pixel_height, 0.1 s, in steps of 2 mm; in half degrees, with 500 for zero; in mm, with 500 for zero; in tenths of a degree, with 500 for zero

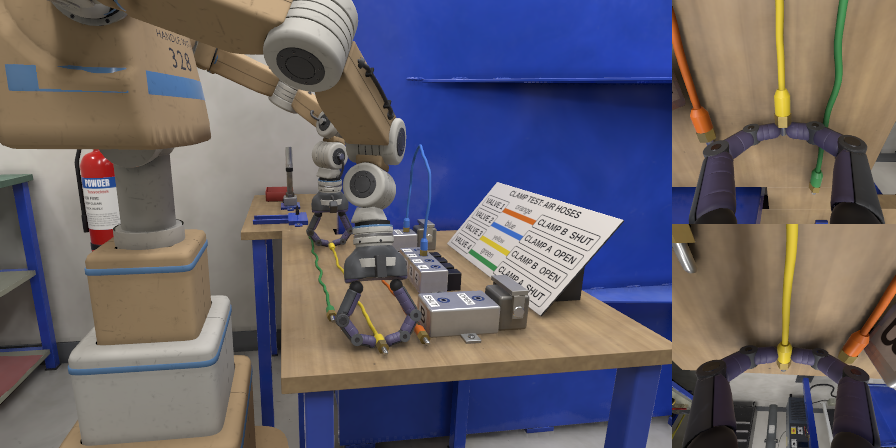R 62 324 563, 5 94 -34, 99 0 15, 11, tips 0 -14 129, 0 14 130. L -17 325 1069, -1 100 3, -99 0 -16, 4, tips 0 10 130, 0 -11 131. Base. Camera 1063, 0 24 97, 100 1 0

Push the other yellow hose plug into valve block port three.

R379349368500500500489t500514491i500477485 L329246369500500500496t500489492i500519487
